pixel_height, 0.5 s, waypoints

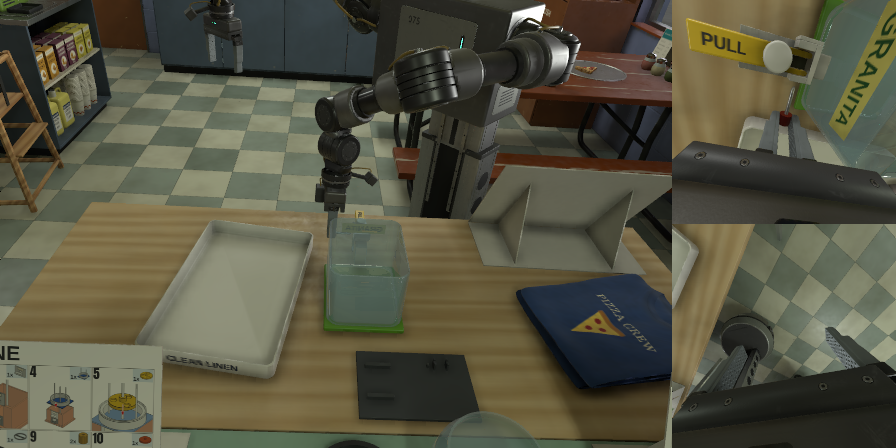R -281 439 1384, 0 100 0, -72 0 69, 110. L 33 694 967, -2 99 -17, 1 -17 -99, 14. Base. Camera 781, 4 57 82, 100 -6 0

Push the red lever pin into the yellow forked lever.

L335230086500500500494 B500500500
